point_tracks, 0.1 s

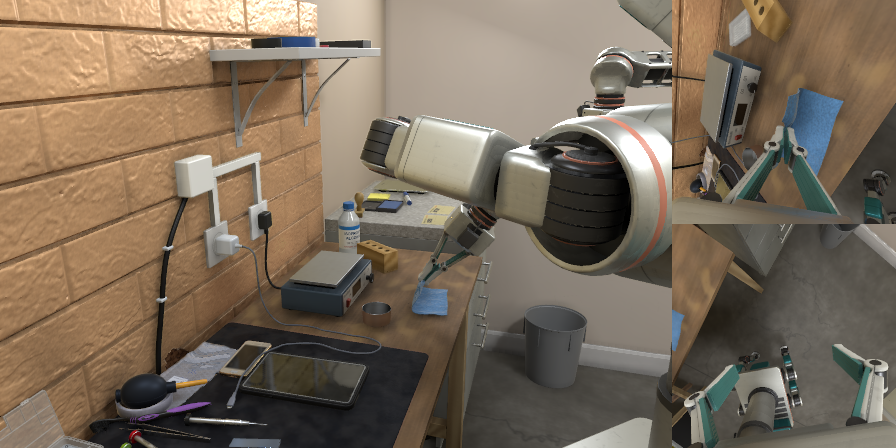R 625 -93 1305, 3 96 29, 91 -14 39, 144. L 210 123 1282, -58 73 37, 79 62 3, 2. Camera 560, -3 -96 -29
0: (604.4, 133.1, 1.271)
1: (573.0, 188.0, 1.273)
2: (622.9, 179.9, 1.338)
10: (459.6, 238.8, 1.238)
11: (428.9, 278.5, 1.283)
12: (421.6, 272.8, 1.282)

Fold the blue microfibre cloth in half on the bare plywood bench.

0: (604.6, 133.2, 1.271)
1: (573.1, 188.1, 1.273)
2: (623.0, 180.1, 1.338)
10: (478.7, 252.6, 1.238)
11: (439.2, 285.1, 1.282)
12: (433.7, 278.8, 1.279)
